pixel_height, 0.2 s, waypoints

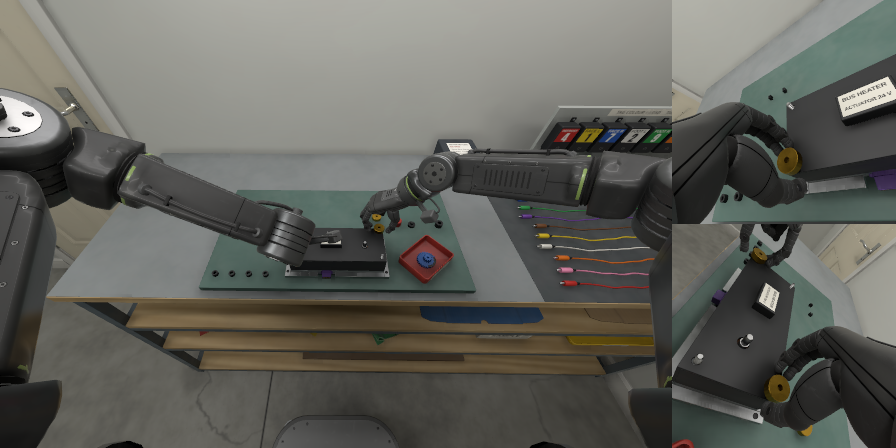R 104 470 399, 3 100 0, -96 3 28, 32, tips 13 17 104, 20 62 105, 6 62 105, -8 34 55, -18 33 50. L -95 469 321, 2 100 -1, 40 -1 -92, 32, tips 13 -17 104, 20 -62 105, 5 -62 105, -8 -34 55, -18 -33 50. Base. Head 0 49. Camera 557, 0 75 66, 100 0 0

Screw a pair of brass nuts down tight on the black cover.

R378227089499407503498t500502500i500497500m500497500r500500499l500500500 L291252090500407502498t500498500i500503500m500503500r500500499l500500500 B500500500 E495500
